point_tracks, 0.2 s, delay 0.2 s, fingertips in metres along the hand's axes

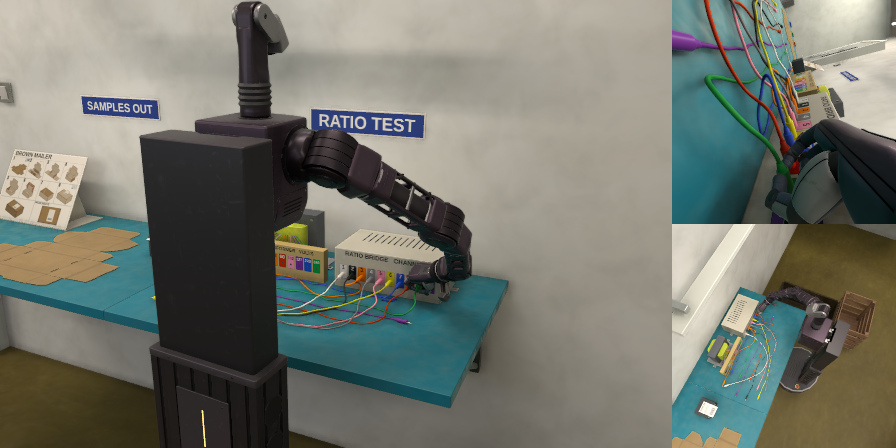R 232 189 1701, 5 60 80, -89 -34 31, 1, tips 17 30 89, 16 49 92, 5 38 52, -8 37 47, -18 35 42. Base. Camera 724, 0 -95 -30
0: (419.5, 266.7, 1.605)
1: (420.3, 291.1, 1.698)
2: (413.6, 288.4, 1.704)
3 thumb: (0.017, 0.030, 0.089)
4 index: (0.016, 0.049, 0.092)
5 middle: (0.005, 0.038, 0.052)
6 ring: (-0.008, 0.037, 0.047)
7 little: (-0.018, 0.035, 0.042)
base: (0.000, 0.000, 0.000)

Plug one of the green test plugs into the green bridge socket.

0: (419.9, 265.8, 1.614)
1: (422.5, 291.2, 1.704)
2: (412.7, 287.4, 1.713)
3 thumb: (0.015, 0.023, 0.090)
4 index: (0.014, 0.056, 0.092)
5 middle: (0.005, 0.037, 0.056)
6 ring: (-0.008, 0.035, 0.049)
7 little: (-0.017, 0.033, 0.045)
